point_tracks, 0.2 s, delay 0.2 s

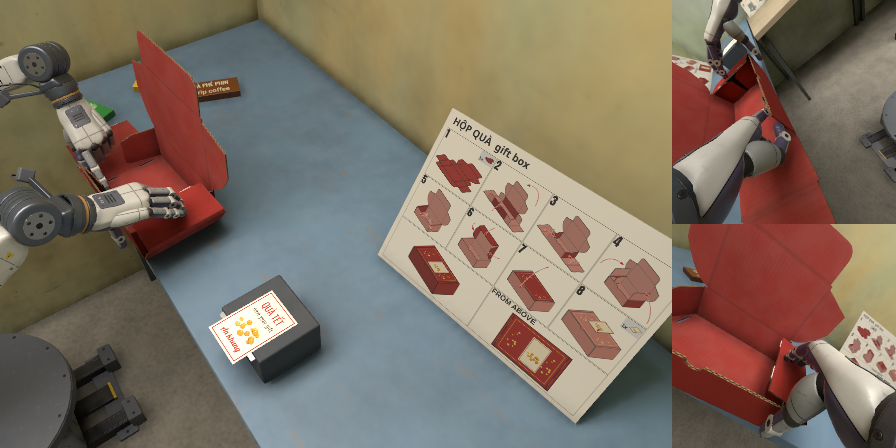R -337 -3 966, 18 43 88, 75 -64 16, 96, tips 15 -11 123, 20 100 125, 4 106 125, -12 106 121, -28 103 103. L -512 -126 1145, -3 59 81, -64 -63 44, 0, tips 37 -83 86, 27 -146 94, 6 -40 64, -10 -38 59, -22 -38 55. Camera 1604, -1 -65 -76
0: (110.9, 188.4, 0.860)
1: (120.9, 242.0, 0.956)
2: (173.3, 200.8, 0.975)
3: (0.015, -0.011, 0.123)
4: (0.020, 0.100, 0.125)
5: (0.004, 0.106, 0.125)
6: (-0.012, 0.106, 0.121)
7: (-0.028, 0.103, 0.103)
10: (73.7, 122.3, 1.048)
11: (92.0, 161.3, 1.150)
12: (96.2, 166.8, 1.141)
13: (0.037, -0.083, 0.086)
14: (0.027, -0.146, 0.094)
15: (0.006, -0.040, 0.064)
16: (-0.010, -0.038, 0.059)
17: (-0.022, -0.038, 0.055)

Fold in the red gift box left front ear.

0: (116.1, 192.5, 0.872)
1: (124.4, 244.5, 0.966)
2: (172.5, 209.2, 0.987)
3: (0.015, -0.012, 0.123)
4: (0.021, 0.090, 0.127)
5: (0.005, 0.102, 0.125)
7: (-0.028, 0.104, 0.103)
10: (72.7, 109.9, 1.066)
11: (89.1, 150.9, 1.165)
12: (94.3, 155.5, 1.157)
13: (0.034, -0.082, 0.084)
14: (0.027, -0.147, 0.093)
17: (-0.021, -0.038, 0.055)
